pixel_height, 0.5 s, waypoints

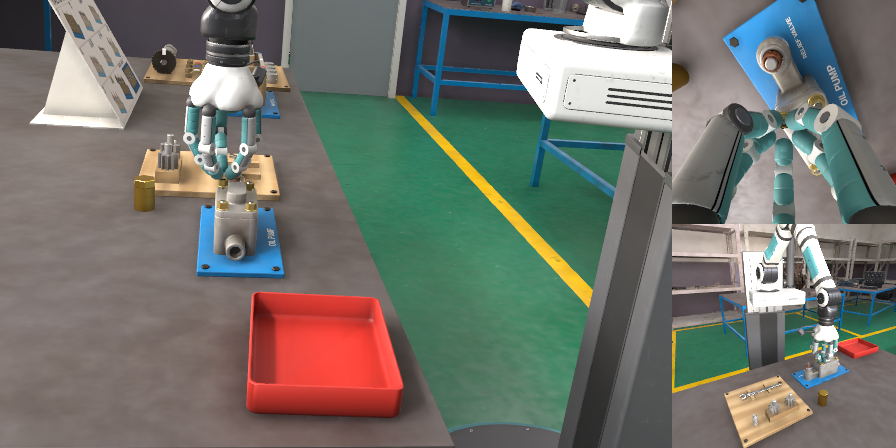R -132 336 1098, 0 100 0, 25 0 -97, 16, tips 0 -16 147, 15 -5 146, 9 13 146, -10 13 146, -15 -5 146. Camera 441, 3 35 94, 100 -9 0

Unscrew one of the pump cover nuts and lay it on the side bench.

R222166104500621500499t500500500i499500500m500500500r500500500l500500500
